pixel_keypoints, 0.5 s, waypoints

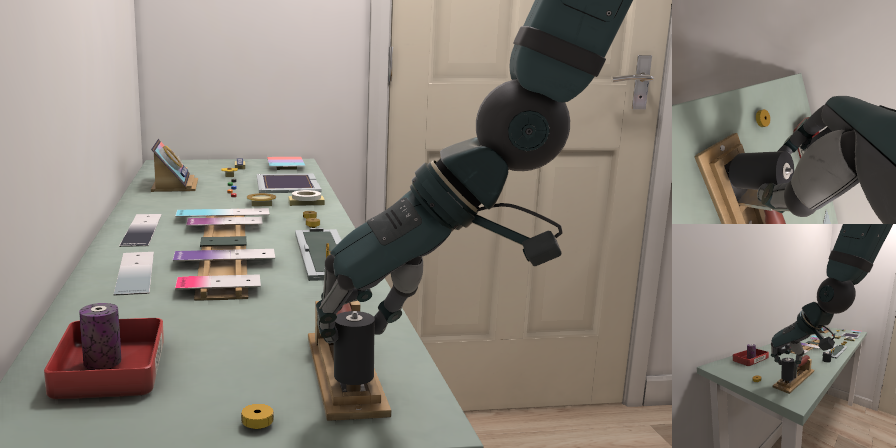R 17 96 693, -19 76 62, -91 10 -41, 20, tips 14 22 124, 15 69 125, 7 45 63. Base. Camera 1147, 1 -97 -26

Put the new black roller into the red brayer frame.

R548515501529655497505662506t501504500i500496499m500499500 B501500500
